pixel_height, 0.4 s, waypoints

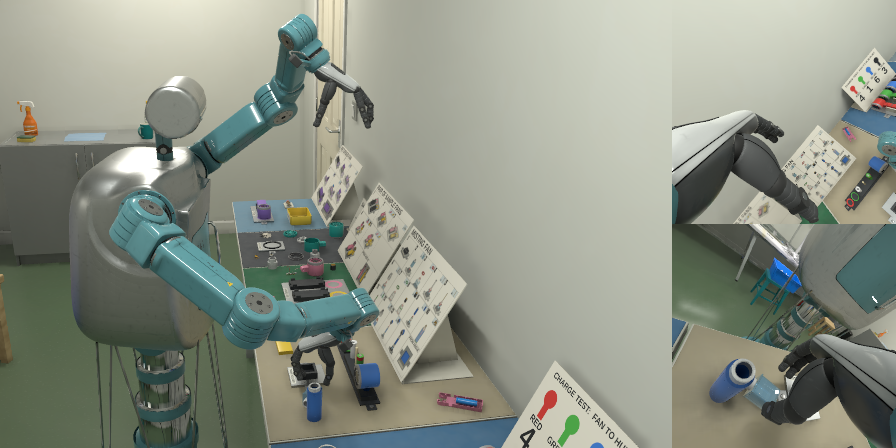R -36 852 1320, 0 100 -1, -93 0 38, 50, tips 15 14 124, 21 79 125, 4 79 125. L 21 284 1501, 0 100 0, -100 0 0, 96, tips 15 12 123, 21 -106 124, 4 -106 125. Base. Camera 920, 1 34 94, 100 -2 0

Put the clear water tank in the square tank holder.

R312392025500498500499t500500500i500500500m500500500 L342122636
